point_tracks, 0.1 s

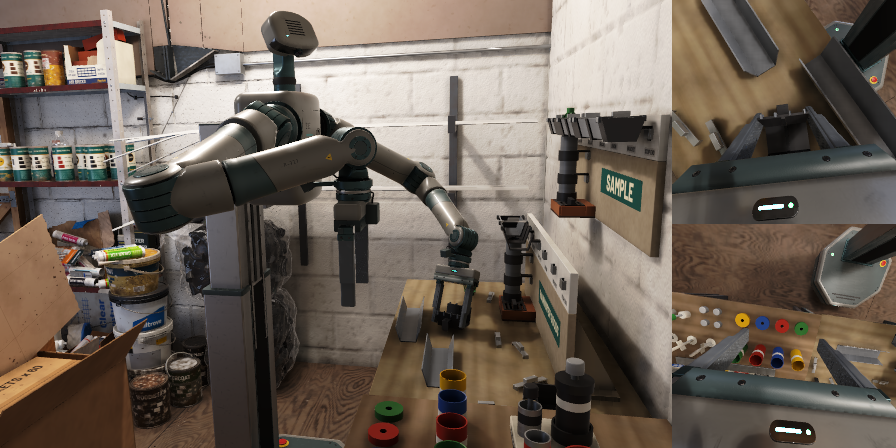R 37 118 994, 3 98 18, 22 -19 96, 128. L 341 295 1624, -21 97 -15, -80 -9 59, 79. Base. Camera 640, -3 -98 -18
0: (353.2, 223.0, 0.971)
1: (346.8, 299.3, 0.923)
2: (361.5, 275.3, 1.064)
10: (454.5, 281.4, 1.642)
11: (432.6, 317.1, 1.653)
12: (462.7, 323.4, 1.595)
base: (0.000, 0.000, 0.000)

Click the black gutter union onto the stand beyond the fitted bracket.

0: (353.1, 222.9, 0.972)
1: (346.7, 299.1, 0.923)
2: (361.4, 275.2, 1.065)
10: (459.3, 269.2, 1.628)
11: (440.7, 306.9, 1.631)
12: (470.5, 310.8, 1.599)
